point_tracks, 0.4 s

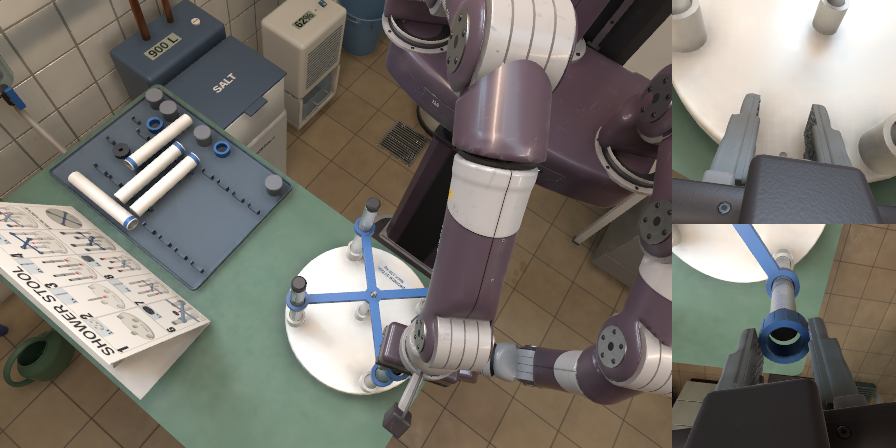R 94 204 653, -11 41 90, 95 31 -3, 37. L 167 252 924, -87 -3 50, 27 -86 43, 36. Base. Camera 968, 10 -42 -90
0: (423.1, 350.7, 0.544)
1: (381.1, 357.4, 0.654)
2: (418.5, 370.0, 0.652)
10: (475.7, 355.5, 0.864)
11: (418.7, 332.1, 0.936)
12: (413.3, 359.0, 0.912)
base: (0.000, 0.000, 0.000)

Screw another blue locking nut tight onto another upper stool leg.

0: (413.5, 356.4, 0.584)
1: (386.6, 365.7, 0.692)
2: (399.3, 370.0, 0.692)
10: (474.3, 355.4, 0.867)
11: (417.9, 332.3, 0.941)
12: (412.4, 359.0, 0.917)
